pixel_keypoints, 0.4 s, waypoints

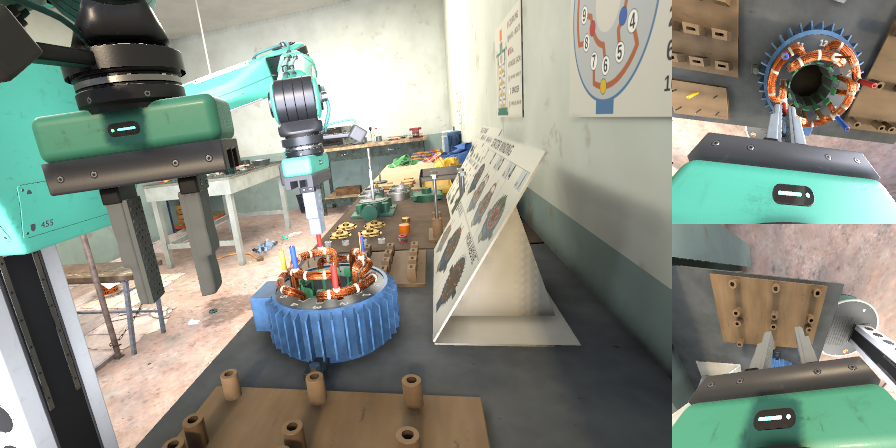R -113 40 280, 14 96 23, -99 14 -1, 32. L -32 4 663, 15 97 20, -24 24 -94, 7. Base. Camera 1122, -13 -96 -23

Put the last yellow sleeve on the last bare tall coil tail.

R302326500379573500308589500 L469397501477506490484497510 B500500500
